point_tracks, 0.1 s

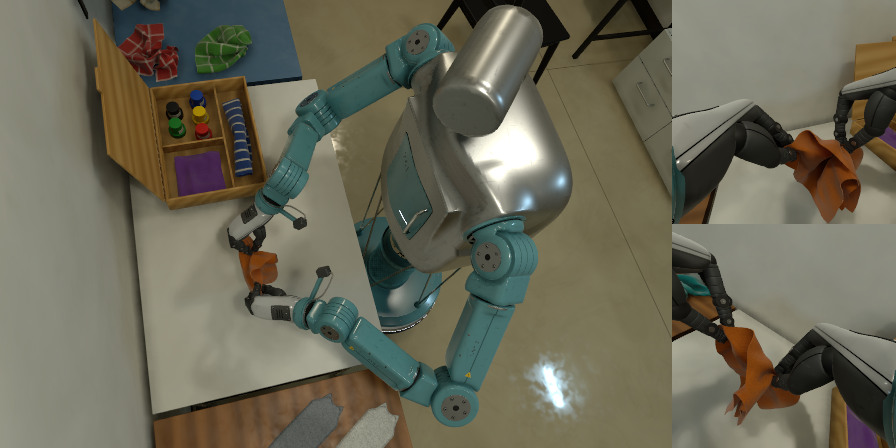R -200 61 1117, -3 61 79, -95 24 -22, 0, tips 12 36 125, 18 50 125, 5 52 125. L -172 145 1068, -40 -25 88, 91 -20 36, 0, tips 14 -38 125, 24 -47 125, 5 -49 126. Base. Camera 1275, 12 -36 -92
0: (243.1, 217.0, 1.022)
1: (253.4, 248.0, 1.119)
2: (245.0, 250.1, 1.115)
3: (0.012, 0.036, 0.125)
4: (0.018, 0.050, 0.125)
5: (0.005, 0.052, 0.125)
10: (273.3, 310.2, 0.963)
11: (262.2, 286.9, 1.072)
12: (253.6, 289.1, 1.065)
13: (0.014, -0.038, 0.125)
14: (0.024, -0.047, 0.125)
15: (0.005, -0.049, 0.126)
base: (0.000, 0.000, 0.000)

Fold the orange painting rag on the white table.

0: (242.7, 215.9, 1.028)
1: (253.5, 248.5, 1.122)
2: (245.1, 250.5, 1.118)
3: (0.017, 0.057, 0.116)
4: (0.019, 0.037, 0.120)
5: (0.005, 0.045, 0.122)
10: (272.6, 305.0, 0.948)
11: (261.3, 284.7, 1.059)
12: (252.5, 286.9, 1.051)
13: (0.017, -0.061, 0.116)
14: (0.019, -0.034, 0.119)
15: (0.005, -0.042, 0.122)
